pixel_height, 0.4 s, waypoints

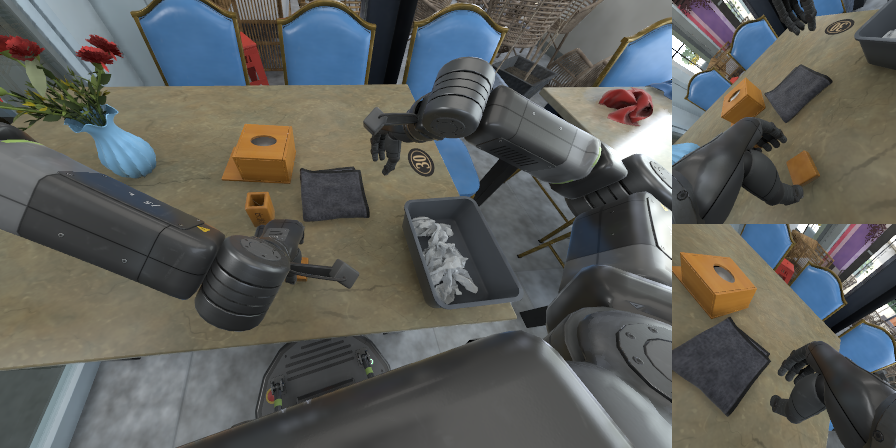R 117 355 377, 0 100 -1, -28 1 96, 30, tips 15 24 124, 21 69 125, 4 69 125, -13 69 122, -28 71 109. L -65 417 170, 0 100 0, -2 0 -100, 68, tips 15 -5 125, 21 -88 126, 4 -88 125, -12 -89 121, -27 -87 110. Base. Camera 502, 3 86 51, 100 -4 0

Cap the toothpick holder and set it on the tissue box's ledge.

R381161146500500500499t500500500i500500500m500500500r500500500l500500500 L298267026500500500499t500500500i500500500m500500500r500500500l499496499 B500500500
